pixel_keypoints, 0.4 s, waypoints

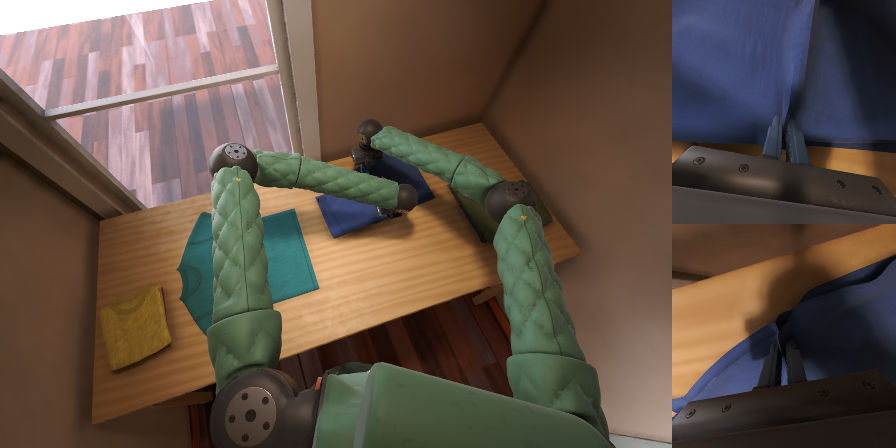R 118 -219 1234, 0 47 88, 96 -26 14, 8. L 184 -52 1142, -12 13 98, 95 -29 15, 7. Base. Camera 1001, 0 -47 -88

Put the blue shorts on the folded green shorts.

R536337367530377380534376379 L566427354557441370552443371 B500500500
